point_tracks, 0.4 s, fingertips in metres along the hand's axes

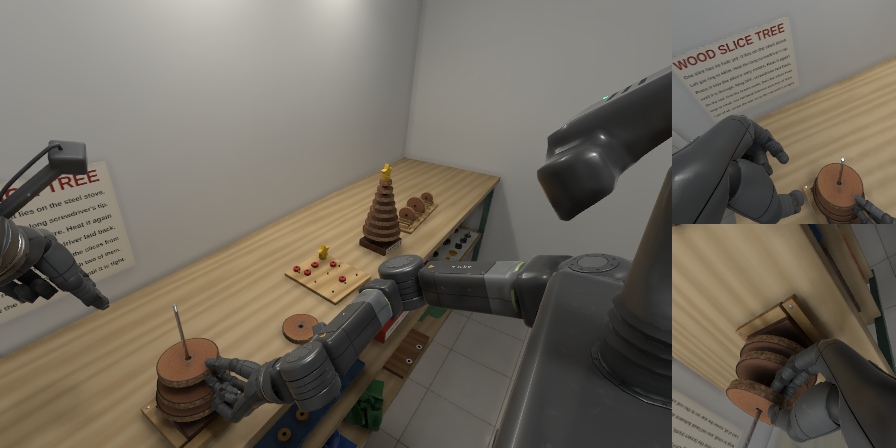R -218 258 615, -93 -22 30, -6 89 46, 10, tips 16 33 124, 24 59 125, 7 58 125, -10 43 56, -22 42 51. L -307 85 437, 26 68 69, 74 32 -59, 20, tips 15 -22 125, 15 -72 126, 6 -43 74, -10 -41 66, -21 -39 59. Base. Camera 646, 2 -89 -46
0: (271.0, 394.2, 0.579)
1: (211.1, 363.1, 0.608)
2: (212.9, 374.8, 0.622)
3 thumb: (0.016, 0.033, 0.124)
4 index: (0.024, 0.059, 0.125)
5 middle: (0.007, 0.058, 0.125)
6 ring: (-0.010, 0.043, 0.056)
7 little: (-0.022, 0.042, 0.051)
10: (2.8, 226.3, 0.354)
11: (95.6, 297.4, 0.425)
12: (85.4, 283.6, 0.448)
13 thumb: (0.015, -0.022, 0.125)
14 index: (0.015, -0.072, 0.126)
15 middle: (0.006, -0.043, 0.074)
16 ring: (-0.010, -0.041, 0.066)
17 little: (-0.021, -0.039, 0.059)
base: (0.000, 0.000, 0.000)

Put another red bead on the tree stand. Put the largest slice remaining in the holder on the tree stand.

0: (274.5, 396.8, 0.577)
1: (214.1, 364.1, 0.605)
2: (216.2, 378.6, 0.622)
3 thumb: (0.016, 0.029, 0.124)
4 index: (0.024, 0.063, 0.125)
5 middle: (0.007, 0.063, 0.126)
6 ring: (-0.010, 0.042, 0.056)
7 little: (-0.021, 0.041, 0.052)
10: (3.9, 225.1, 0.355)
11: (96.6, 295.9, 0.427)
12: (85.8, 282.4, 0.450)
14 index: (0.015, -0.071, 0.126)
